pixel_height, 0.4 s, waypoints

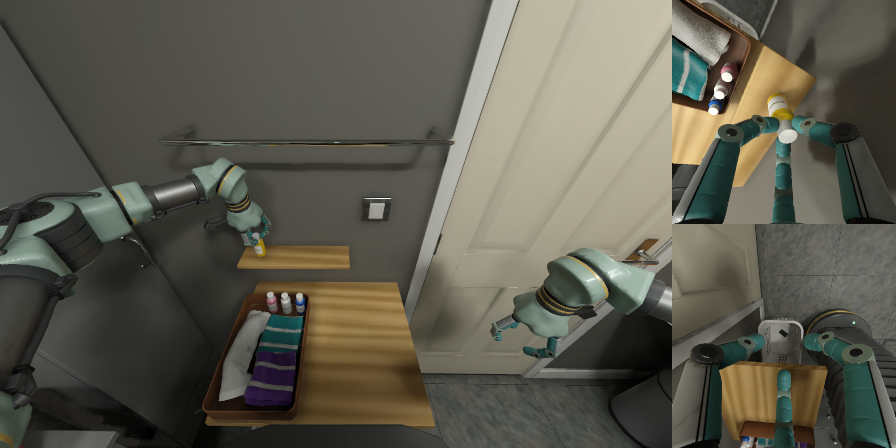R 423 526 282, 0 100 9, -51 8 -86, 51, tips 0 -34 147, 29 17 146, -29 17 147. L -250 436 548, 0 95 31, -86 -15 48, 17, tips 0 19 146, 13 -7 146, -14 -9 146. Base. Head 0 35. Camera 709, 0 58 82, 100 0 0

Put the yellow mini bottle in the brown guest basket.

R513335183500500500501t500500500i500500500m500500500 L247250275500500500485t500492497i495502498m507509495 E499500
